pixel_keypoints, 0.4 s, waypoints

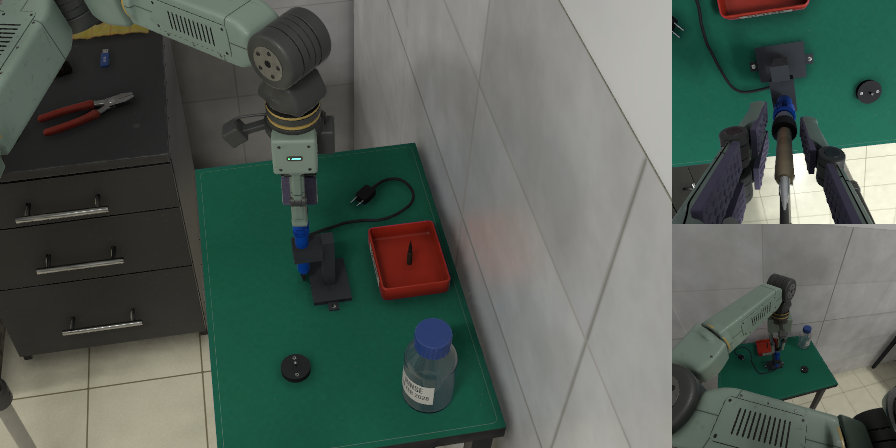R -47 -26 1166, 1 67 74, 2 74 -67, 27. Camera 1020, -2 -67 -74

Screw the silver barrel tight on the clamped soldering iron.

R458364499449456494477479505
